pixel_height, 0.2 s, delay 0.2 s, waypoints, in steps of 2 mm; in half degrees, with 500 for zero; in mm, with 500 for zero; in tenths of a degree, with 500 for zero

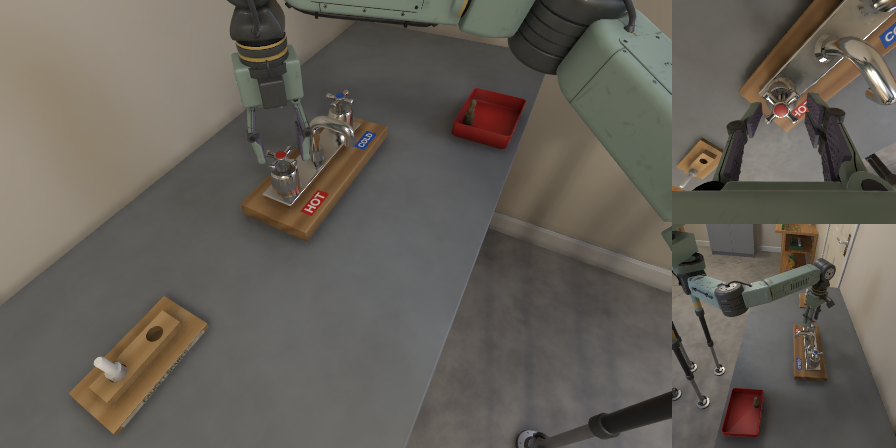R -100 356 458, 0 100 -1, 96 0 27, 56. Base. Camera 1243, -3 77 64, 100 3 0

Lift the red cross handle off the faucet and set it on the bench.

R282154437500501500500
